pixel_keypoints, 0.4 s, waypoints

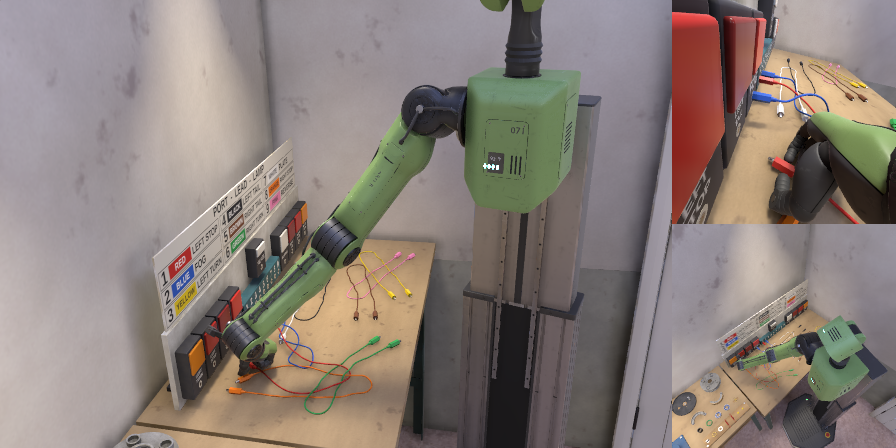R -206 352 1469, -25 80 54, 49 -38 79, 7, tips 18 31 105, 18 64 108, 6 43 74, -10 40 66. Base. Camera 877, -4 -92 -39

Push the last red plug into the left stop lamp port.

R423664501412720503418713499t499504501i500494500m500500500r500500499 B500500500
